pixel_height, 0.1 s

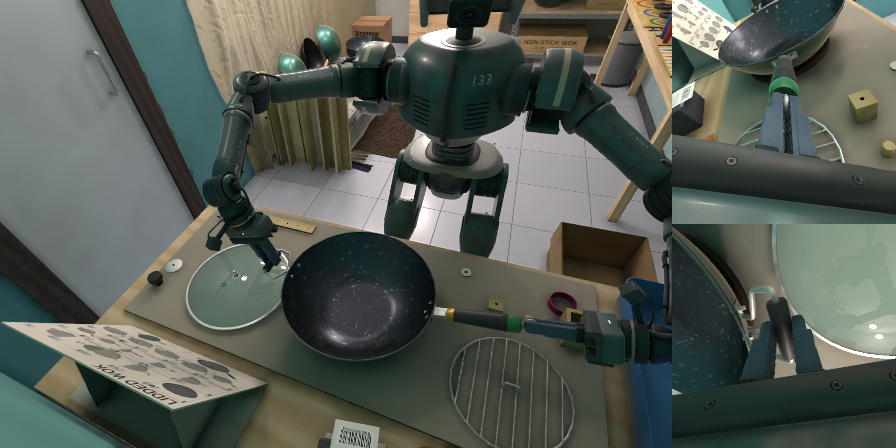R -219 641 556, 30 94 -14, -87 33 37, 17. L 294 609 332, -88 28 39, 48 57 67, 4. Base. Camera 748, -7 69 72, 100 10 0

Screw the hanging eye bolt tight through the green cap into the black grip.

R271260104500500500495 L533326138470509512501 B500500500
